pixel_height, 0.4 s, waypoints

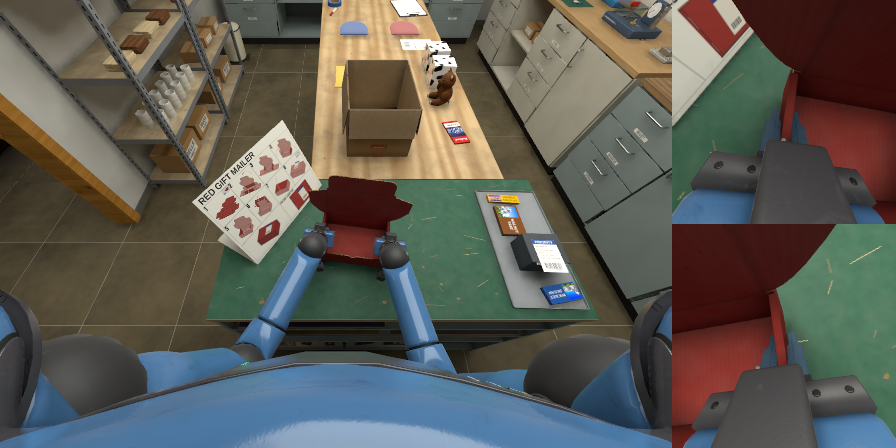R 177 807 433, 9 75 66, 99 0 -14, 13. L -45 801 468, 10 74 67, 99 0 -15, 13. Base. Head 0 58. Camera 849, 0 85 53, 100 0 0

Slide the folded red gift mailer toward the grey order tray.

R383236044500504500491 L322226050499503499487 B500500500
